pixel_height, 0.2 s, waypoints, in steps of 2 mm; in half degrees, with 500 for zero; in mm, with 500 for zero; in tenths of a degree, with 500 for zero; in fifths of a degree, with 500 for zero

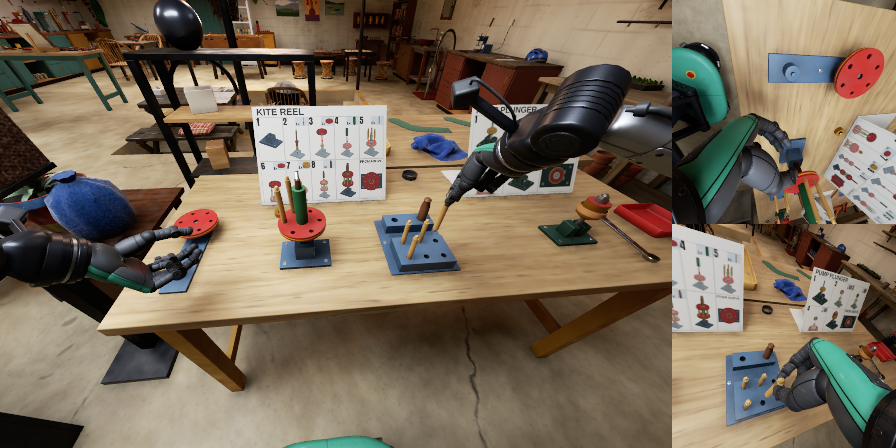R 226 248 352, -23 96 14, 51 0 86, 1, tips 15 34 124, 17 56 126, 7 45 63, -10 42 56, -22 42 51. L -272 315 287, 67 13 73, 9 -99 10, 32, tips 15 -24 124, 24 -70 126, 6 -71 125, -10 -40 66, -22 -39 59. Base. Head -5 32. Camera 1248, 1 68 74, 100 -2 0

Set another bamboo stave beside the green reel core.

R434182514499509500499t501511497i502489496m500500500r500500500l500500500 L188241466t500500500i500500500m500501500r500501499l500500500 B500500500 E501499
